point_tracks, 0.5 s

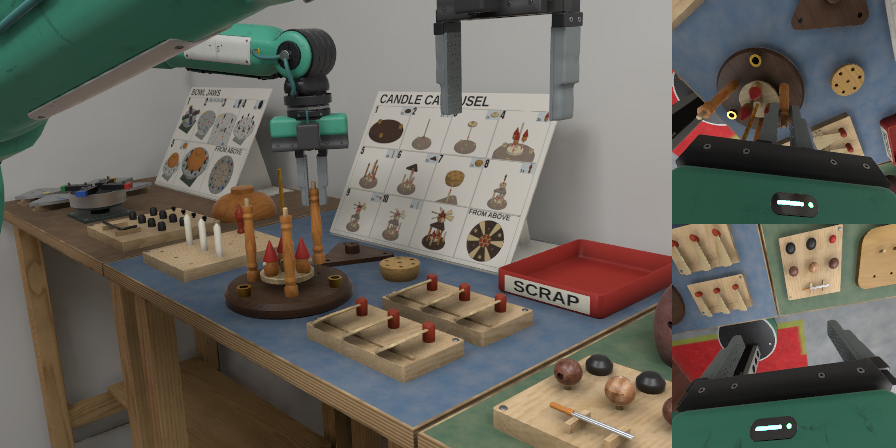R 147 -107 631, 6 97 24, 62 16 -77, 110. L -32 -41 1069, 6 97 24, 100 -5 -4, 15. Base. Camera 362, -6 -97 -24
0: (501.5, -41.7, 0.601)
1: (446.7, 100.1, 0.680)
2: (565.3, 104.3, 0.581)
10: (308.0, 115.3, 1.040)
11: (324.8, 195.2, 1.068)
12: (301.9, 196.3, 1.070)
base: (0.000, 0.000, 0.000)

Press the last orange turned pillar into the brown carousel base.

0: (501.5, -41.7, 0.601)
1: (446.7, 100.2, 0.680)
2: (565.3, 104.2, 0.581)
10: (309.2, 123.2, 1.042)
11: (320.6, 202.9, 1.072)
12: (307.4, 203.4, 1.072)
